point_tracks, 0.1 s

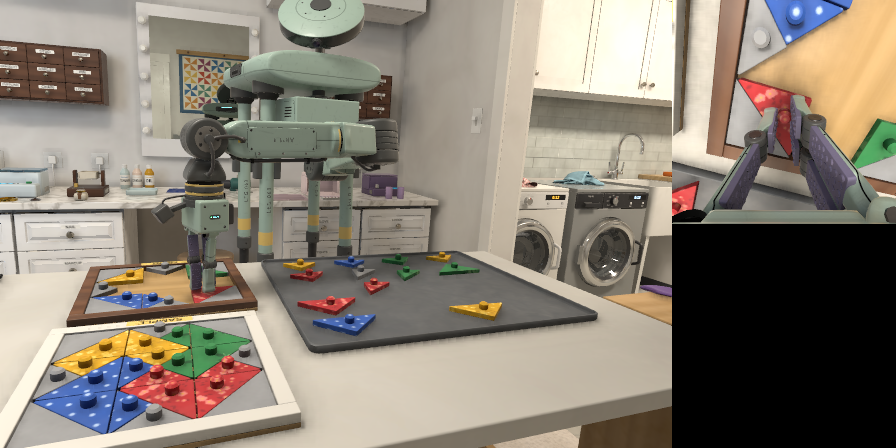R -230 99 783, -4 98 19, -62 -17 76, 12. Base. Camera 293, 4 -98 -19
0: (203.7, 212.3, 0.761)
1: (208.3, 281.9, 0.771)
2: (201.0, 276.9, 0.795)
base: (0.000, 0.000, 0.000)

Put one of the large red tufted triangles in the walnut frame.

0: (203.7, 212.3, 0.761)
1: (209.8, 282.9, 0.766)
2: (199.5, 275.9, 0.801)
